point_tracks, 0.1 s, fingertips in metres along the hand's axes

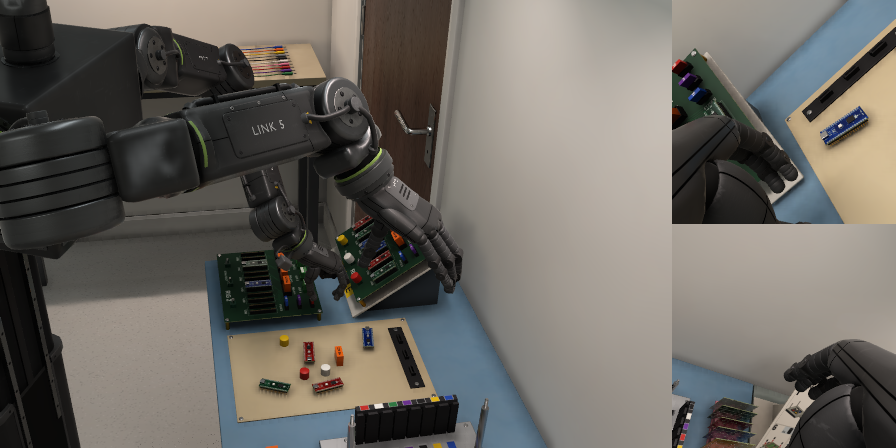R 80 49 893, -3 84 53, 97 16 -19, 81, tips 13 -10 103, 18 89 104, 3 90 105, -11 90 102, -24 88 86. L -21 138 1544, -3 84 54, -98 8 -18, 31, tips 13 -18 105, 20 -61 105, 5 -61 105, -8 -35 54, -18 -34 49. Base. Camera 1020, 3 -84 -54
0: (415.6, 172.9, 0.829)
1: (362.7, 258.9, 0.902)
2: (450.7, 273.7, 0.884)
3 thumb: (0.013, -0.010, 0.103)
4 index: (0.018, 0.089, 0.104)
5 middle: (0.003, 0.090, 0.105)
6 ring: (-0.011, 0.090, 0.102)
7 little: (-0.024, 0.088, 0.086)
10: (325.4, 242.5, 1.479)
11: (311.3, 294.8, 1.539)
12: (336.9, 292.2, 1.548)
13 thumb: (0.013, -0.018, 0.105)
14 index: (0.020, -0.061, 0.105)
15 middle: (0.005, -0.061, 0.105)
16 ring: (-0.008, -0.035, 0.054)
17 little: (-0.018, -0.034, 0.049)
base: (0.000, 0.000, 0.000)

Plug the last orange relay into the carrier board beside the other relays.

0: (415.7, 173.1, 0.829)
1: (362.8, 258.9, 0.903)
2: (450.7, 273.7, 0.884)
10: (335.7, 265.8, 1.424)
11: (320.4, 319.0, 1.484)
12: (347.3, 316.4, 1.493)
16 ring: (-0.008, -0.034, 0.055)
17 little: (-0.017, -0.034, 0.050)
